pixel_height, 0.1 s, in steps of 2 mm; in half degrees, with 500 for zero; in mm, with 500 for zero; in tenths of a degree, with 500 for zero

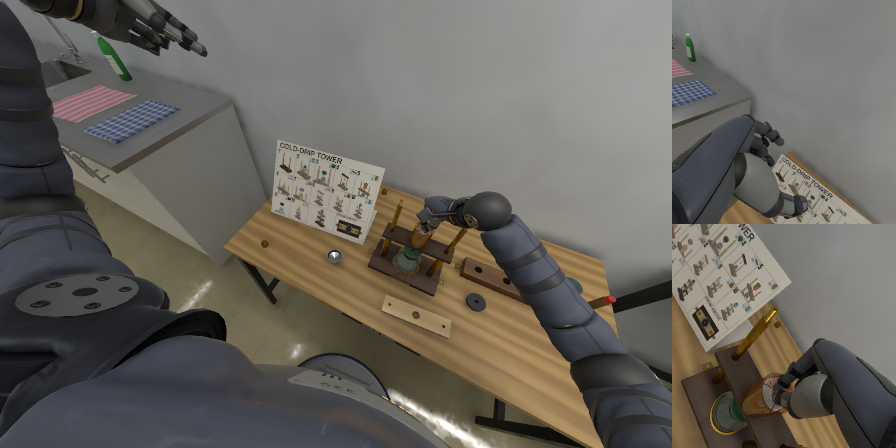R 251 505 369, 0 100 2, -7 -2 100, 0, tips 15 40 125, 19 50 125, 6 44 71, -10 40 63, -21 39 57. L -243 118 476, 67 64 38, 49 0 -87, 48, tips 15 -3 125, 15 -90 126, 6 -43 75, -10 -40 66, -21 -39 59. Base. Camera 1452, 0 80 60, 100 0 0

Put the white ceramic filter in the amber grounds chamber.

R424228468500500500500t502519493i501484493m500500498r500500497l500500498 L192040667500500500499t500500499i500500499m500500500r500500500l501500501 B500500500
